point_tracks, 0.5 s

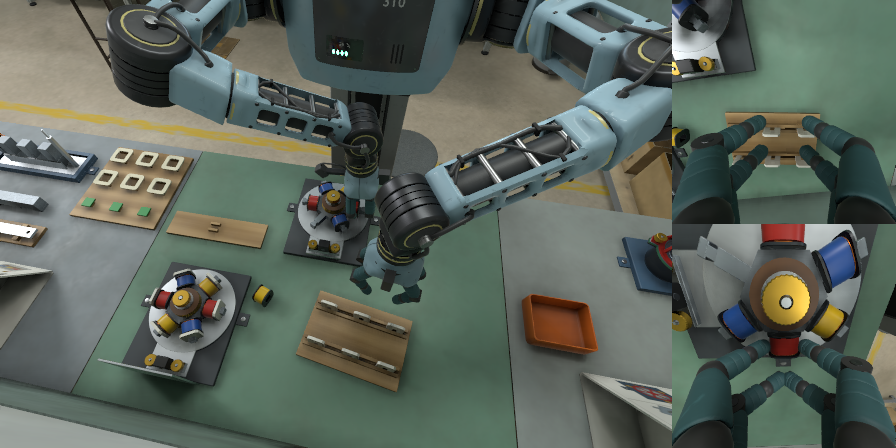R 60 -38 726, 9 51 85, 18 -85 49, 27, tips 19 -21 130, 19 22 131, -19 6 126, -19 -5 126. L 84 102 563, -1 53 85, 95 28 -17, 36, tips 18 26 131, 19 -26 131, -19 -26 131, -19 26 131. Base. Camera 647, 0 -53 -85
0: (360.9, 170.2, 0.624)
1: (360.9, 214.8, 0.714)
2: (363.8, 197.0, 0.738)
3: (0.019, -0.021, 0.130)
4: (0.019, 0.022, 0.131)
5: (-0.019, 0.006, 0.126)
6: (-0.019, -0.005, 0.126)
10: (395.4, 251.0, 0.461)
11: (400.2, 288.1, 0.558)
12: (368.2, 277.9, 0.568)
13: (0.018, 0.026, 0.131)
14: (0.019, -0.026, 0.131)
15: (-0.019, -0.026, 0.131)
16: (-0.019, 0.026, 0.131)
base: (0.000, 0.000, 0.000)

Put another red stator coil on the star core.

0: (360.2, 170.1, 0.623)
1: (360.0, 216.0, 0.712)
2: (363.3, 195.7, 0.739)
3: (0.019, -0.025, 0.130)
4: (0.019, 0.024, 0.131)
5: (-0.019, 0.009, 0.126)
6: (-0.019, -0.008, 0.126)
10: (395.0, 251.0, 0.461)
11: (399.9, 288.1, 0.558)
12: (367.9, 277.9, 0.568)
